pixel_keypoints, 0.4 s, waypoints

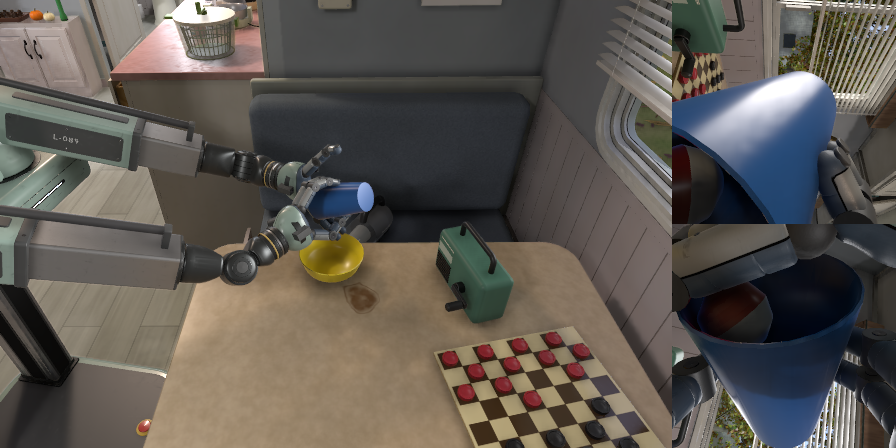R 1 -51 931, 73 -53 43, -36 -83 -42, 59, tips 0 -42 145, 12 35 147, -12 34 146. L 15 -56 921, 87 29 -40, -2 -78 -62, 126, tips 0 101 126, 12 -102 129, -12 -102 129. Camera 760, -1 -78 -63

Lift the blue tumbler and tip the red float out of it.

R453510501504480495491440504t500509499i500492499m500494499 L457437504503408501508498498t500501499i500498499m500499499
